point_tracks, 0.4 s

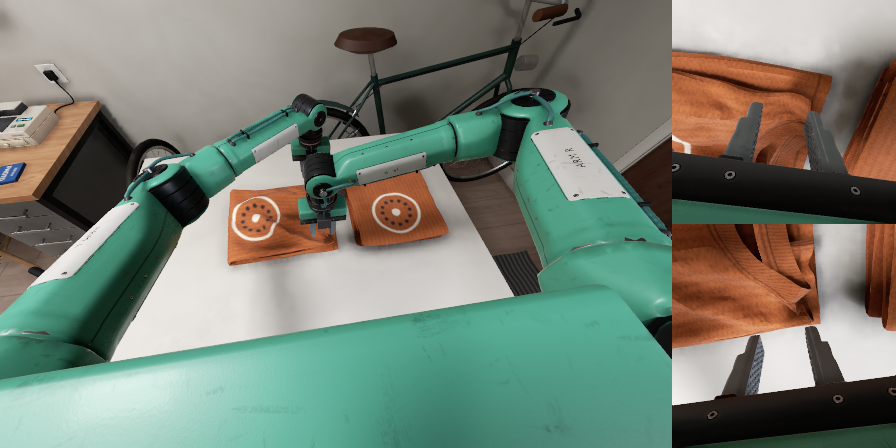R -36 19 663, -3 56 83, 99 -11 11, 39. L -78 -166 786, -4 56 83, 99 -11 13, 40. Base. Head -9 56. Camera 647, 0 -56 -83
0: (321.1, 202.2, 0.564)
1: (311.1, 231.1, 0.660)
2: (332.5, 228.7, 0.667)
10: (309.2, 140.9, 0.687)
11: (320.0, 171.3, 0.790)
12: (301.6, 172.8, 0.782)
base: (0.000, 0.000, 0.000)
head: (-0.151, 0.978)

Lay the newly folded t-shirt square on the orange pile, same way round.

0: (321.1, 202.2, 0.564)
1: (311.0, 231.1, 0.660)
2: (332.5, 228.7, 0.667)
10: (309.7, 141.2, 0.687)
11: (320.4, 171.5, 0.790)
12: (302.1, 173.0, 0.783)
